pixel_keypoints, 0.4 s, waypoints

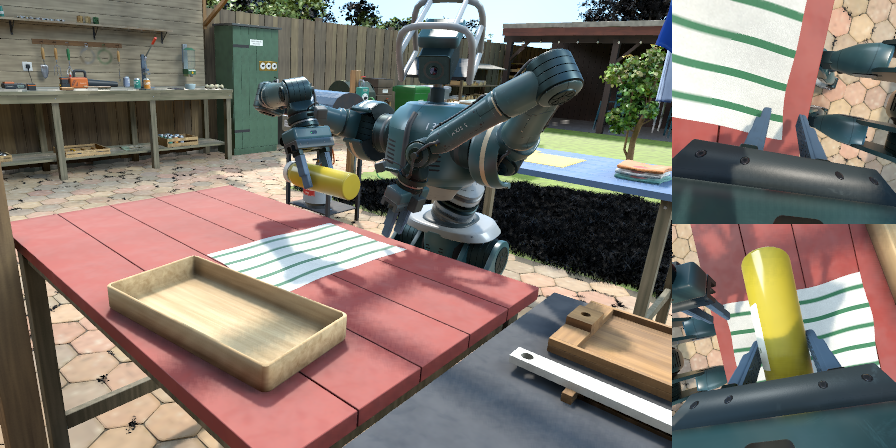R -38 -97 1126, 25 97 -1, -71 18 -68, 59. L 138 14 1213, -26 83 50, 71 -18 67, 36. Base. Camera 1222, 4 -95 -31

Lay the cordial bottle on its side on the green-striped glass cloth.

R467406521492478518469485525 L572444500
